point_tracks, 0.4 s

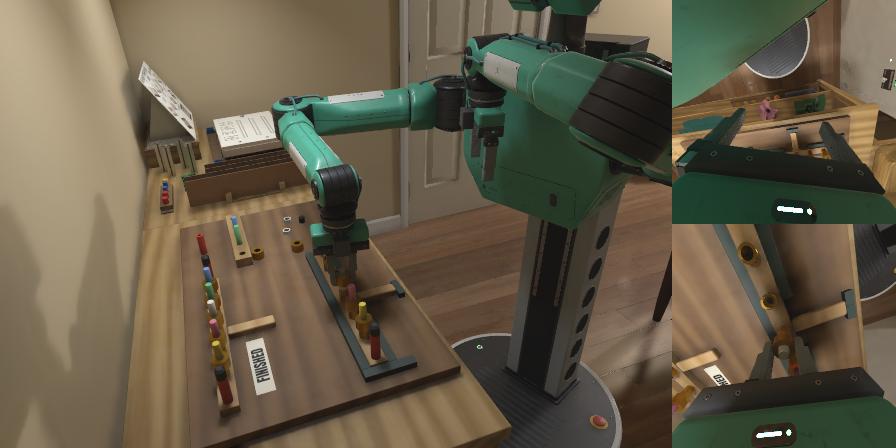R 14 109 968, 7 87 49, 99 -12 6, 30. L 295 -125 945, 8 86 50, -5 51 -86, 110. Base. Camera 678, -8 -86 -50
0: (337.8, 225.3, 0.909)
1: (329.8, 276.8, 0.967)
2: (353.8, 273.7, 0.970)
10: (484.9, 103.0, 0.884)
11: (487.5, 175.0, 0.889)
12: (473.8, 149.6, 1.001)
base: (0.000, 0.000, 0.000)

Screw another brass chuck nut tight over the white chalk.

0: (338.4, 231.7, 0.916)
1: (332.8, 282.1, 0.974)
2: (351.9, 279.7, 0.977)
10: (485.0, 103.0, 0.884)
11: (487.5, 175.0, 0.889)
12: (473.8, 149.6, 1.001)
